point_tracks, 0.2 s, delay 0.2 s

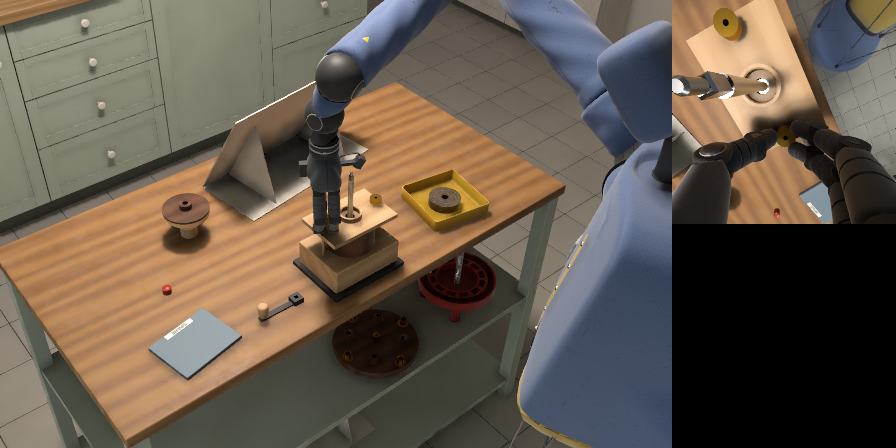R -27 -9 1719, -2 76 65, 16 64 -75, 14, tips 0 -20 176, 15 18 177, -15 17 177. Camera 2122, 1 -76 -64
0: (322.6, 173.1, 1.642)
1: (321.0, 213.6, 1.732)
2: (323.3, 223.9, 1.706)
3: (0.000, -0.020, 0.176)
4: (0.015, 0.018, 0.177)
5: (-0.015, 0.017, 0.177)

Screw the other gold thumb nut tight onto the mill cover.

0: (323.6, 173.4, 1.641)
1: (325.6, 216.3, 1.725)
2: (320.6, 221.5, 1.712)
3: (0.000, -0.017, 0.176)
4: (0.015, 0.016, 0.177)
5: (-0.015, 0.016, 0.177)
